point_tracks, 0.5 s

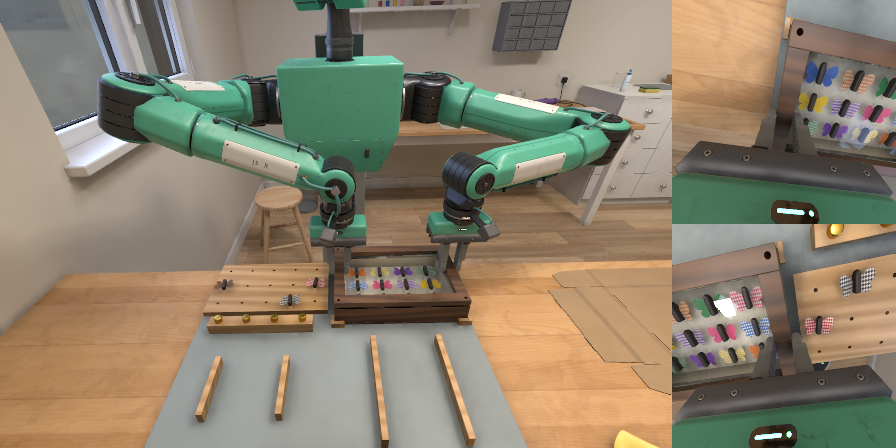R 7 94 696, 3 85 53, -100 2 1, 21. L 247 87 692, 3 84 54, -100 3 1, 21. Base. Camera 528, -3 -85 -53
0: (336.9, 219.4, 0.632)
1: (347.7, 266.0, 0.696)
2: (328.8, 266.4, 0.696)
10: (458.8, 215.8, 0.627)
11: (439.2, 263.4, 0.692)
12: (458.3, 262.9, 0.692)
base: (0.000, 0.000, 0.000)

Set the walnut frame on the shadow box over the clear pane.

0: (336.9, 221.8, 0.635)
1: (342.8, 268.1, 0.698)
2: (333.7, 268.3, 0.699)
10: (458.2, 218.9, 0.630)
11: (443.9, 265.9, 0.695)
12: (453.1, 265.7, 0.694)
